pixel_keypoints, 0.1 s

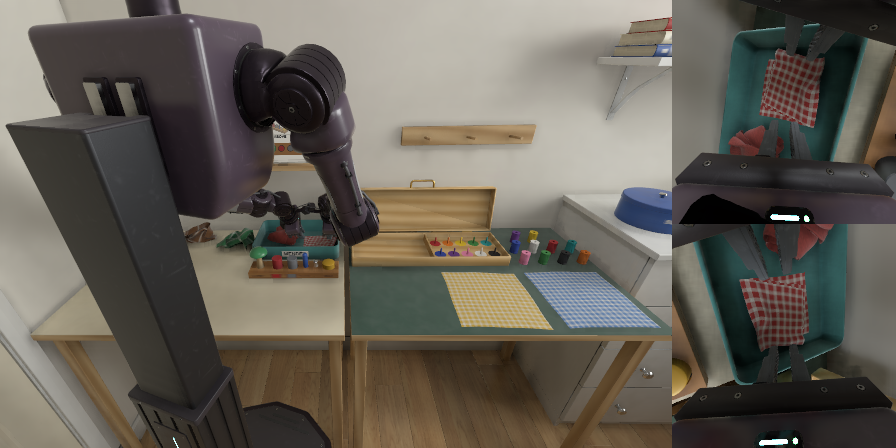R -25 38 1193, -3 53 85, 4 -85 53, 16. L -133 38 1196, 24 50 83, 11 84 -54, 16. Base. Camera 1482, -2 -88 -48

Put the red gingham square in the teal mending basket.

R493487502492516505493504504 L454488501465516505465504503 B500500500
